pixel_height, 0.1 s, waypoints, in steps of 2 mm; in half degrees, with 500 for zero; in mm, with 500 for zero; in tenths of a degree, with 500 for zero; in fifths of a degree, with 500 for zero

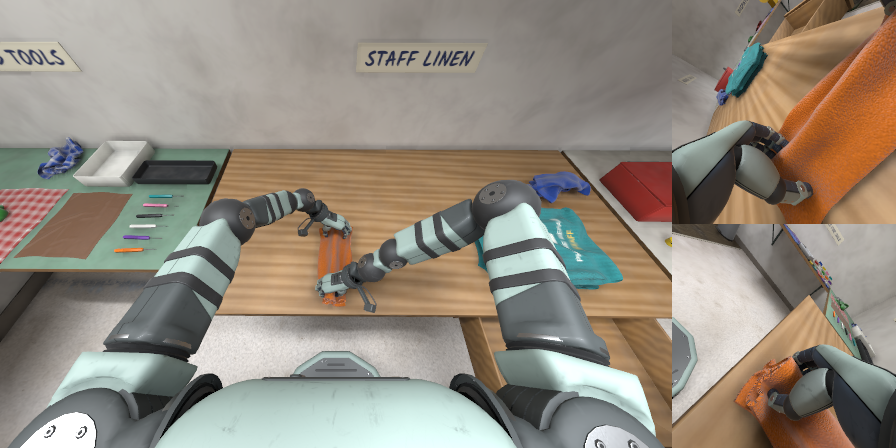R -9 697 223, 0 100 0, -100 0 3, 23, tips 13 28 102, 18 61 105, 3 66 104, -10 69 102. L -1 695 435, 1 100 1, -100 1 4, 53, tips 12 -7 105, 17 -70 106, 3 -73 105, -10 -73 102. Base. Head 0 55. Camera 1516, 0 82 57, 100 0 0

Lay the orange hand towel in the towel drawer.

R332294409500498500484t501500501i500495499m500494500r500490500 L335235409500500501510t500506499i500493499m500498500r500497500 B500500500 E500499
